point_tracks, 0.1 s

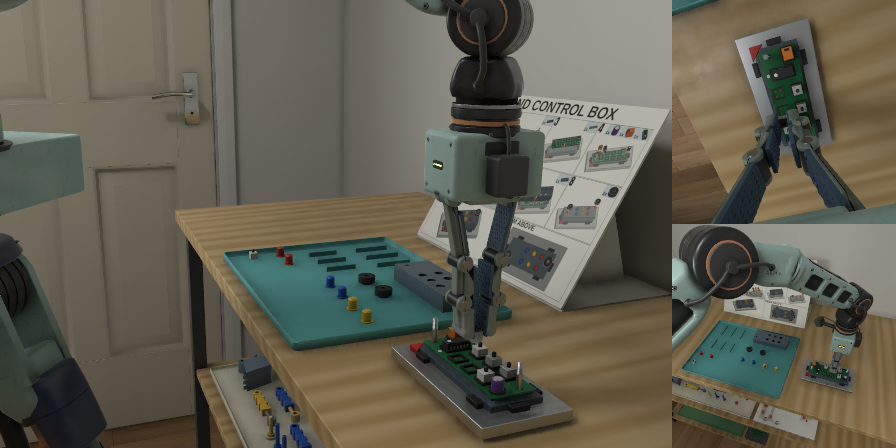R 137 90 691, 0 97 24, 94 -8 34, 11. Base. Camera 338, 0 -97 -24
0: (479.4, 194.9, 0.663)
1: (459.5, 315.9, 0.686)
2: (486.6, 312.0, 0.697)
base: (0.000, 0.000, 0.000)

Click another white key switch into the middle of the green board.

0: (479.1, 202.1, 0.665)
1: (464.0, 321.8, 0.690)
2: (481.5, 319.3, 0.697)
